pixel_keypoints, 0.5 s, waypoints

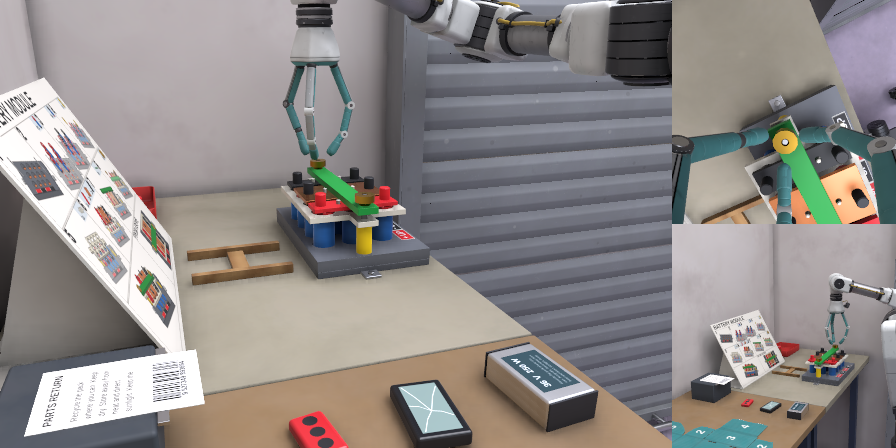R -33 -129 995, 1 95 32, 78 19 -59, 36, tips 0 -25 200, 21 12 200, -21 13 199. Base. Camera 320, -1 -95 -31

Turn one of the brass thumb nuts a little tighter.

R480301506468402508495408505t500500500i500500500m500500500 B500500500
